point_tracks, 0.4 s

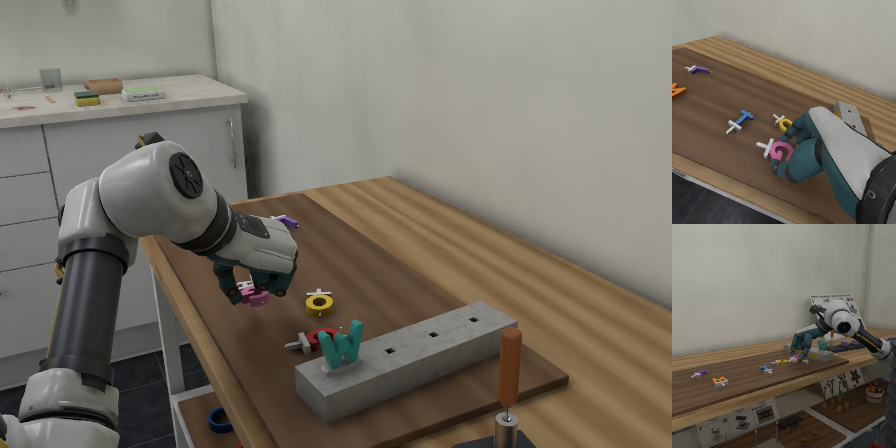R -95 77 752, -10 73 67, 89 -23 39, 17, tips 15 23 124, 15 66 126, 7 44 65, -10 41 58, -21 41 53. Base. Camera 399, -3 -94 -35
0: (256.7, 212.7, 0.671)
1: (240.0, 292.0, 0.745)
2: (269.6, 283.5, 0.759)
3: (0.015, 0.023, 0.124)
4: (0.015, 0.066, 0.126)
5: (0.007, 0.044, 0.065)
6: (-0.010, 0.041, 0.058)
7: (-0.021, 0.041, 0.053)
base: (0.000, 0.000, 0.000)

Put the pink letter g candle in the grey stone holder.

0: (290.9, 183.0, 0.687)
1: (305.1, 281.2, 0.732)
2: (321.7, 273.5, 0.741)
3: (0.016, 0.032, 0.122)
4: (0.016, 0.056, 0.123)
5: (0.007, 0.044, 0.064)
6: (-0.010, 0.042, 0.057)
7: (-0.021, 0.042, 0.051)
